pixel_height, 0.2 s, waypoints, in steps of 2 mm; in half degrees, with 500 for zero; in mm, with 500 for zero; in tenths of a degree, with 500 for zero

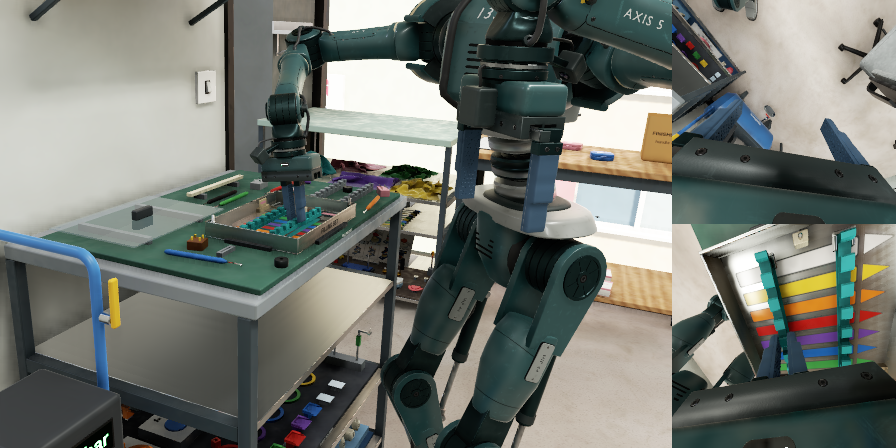R -64 364 1197, 13 99 -9, -90 15 40, 11. L 169 162 609, 0 100 0, 34 0 -94, 110. Base. Camera 1251, 1 30 95, 100 -4 0

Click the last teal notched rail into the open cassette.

R296215443500500499489 L496201545 B500500500
